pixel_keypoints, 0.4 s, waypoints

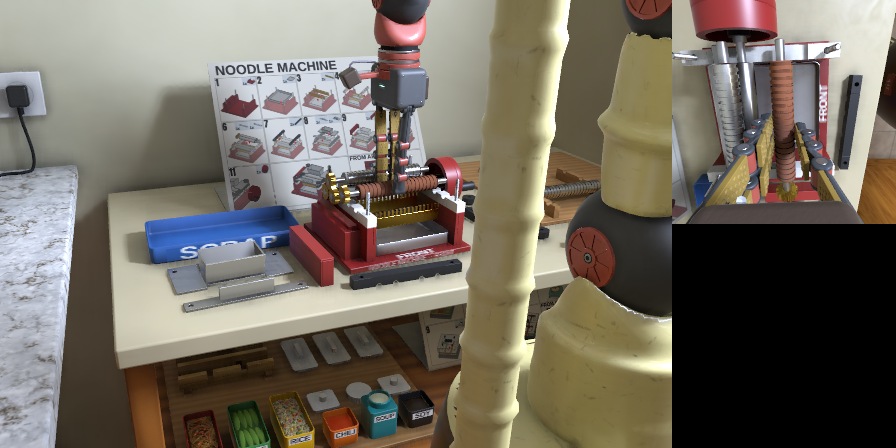R 93 -74 999, -1 93 37, 39 34 -85, 24. Camera 432, 0 -92 -38

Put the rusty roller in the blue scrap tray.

R520280487514389486523398490
